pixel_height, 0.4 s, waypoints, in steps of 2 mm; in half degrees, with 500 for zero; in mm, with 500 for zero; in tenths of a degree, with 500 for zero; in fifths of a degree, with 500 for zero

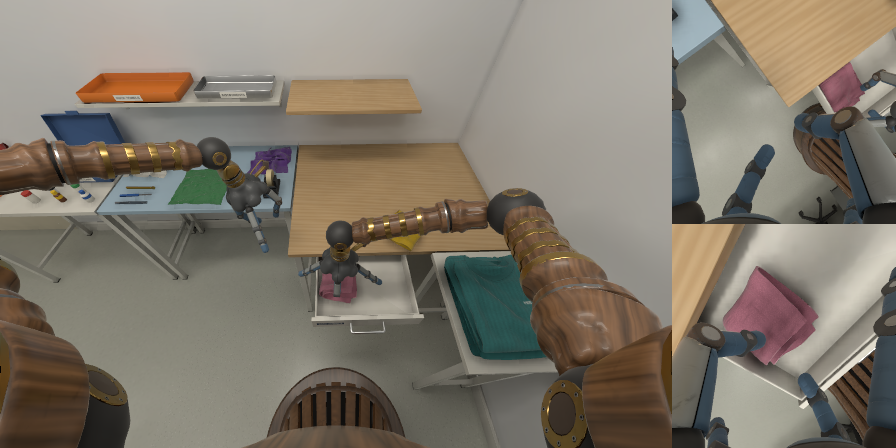R 13 848 397, 0 100 0, -12 0 -99, 66, tips 0 -44 178, 144 0 160, 0 41 178, -141 0 162. L -242 669 549, 26 96 5, 94 -26 20, 44, tips 0 32 179, 146 0 158, 0 -32 179, -146 0 157. Base. Head 0 52. Camera 1658, 0 79 61, 100 0 0

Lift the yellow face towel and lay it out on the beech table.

R347264426500526500494t500504501i502500498m500498501r495500495 L265215495500500500501t500500500i501500500m500500500r501500500 B500500500 E500500
